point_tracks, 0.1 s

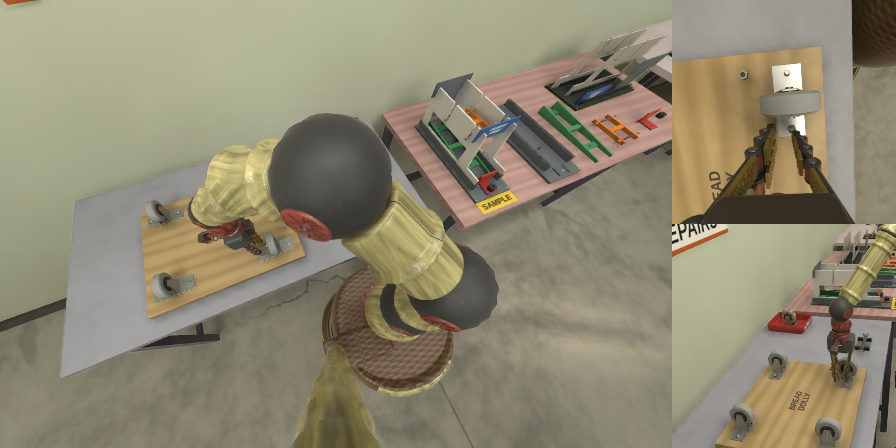R -273 77 763, 6 39 92, 35 86 -39, 24. Camera 800, 0 -43 -90
0: (239.1, 233.4, 0.653)
1: (253.6, 240.0, 0.771)
2: (256.3, 251.5, 0.754)

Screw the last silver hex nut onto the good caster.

0: (235.8, 222.0, 0.655)
1: (248.4, 231.5, 0.773)
2: (254.6, 241.0, 0.758)
